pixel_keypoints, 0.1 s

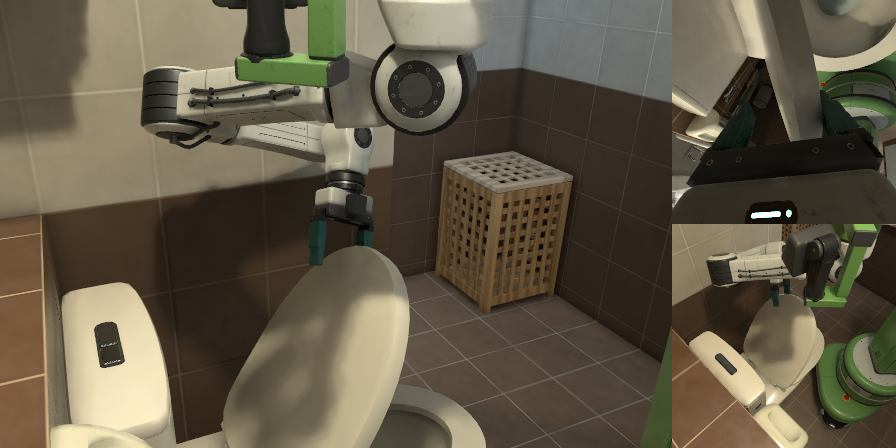R 6 66 1069, -8 98 -18, 80 17 58, 87. Camera 1274, 1 -92 -40

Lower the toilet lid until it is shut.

R528472528502565527544575528
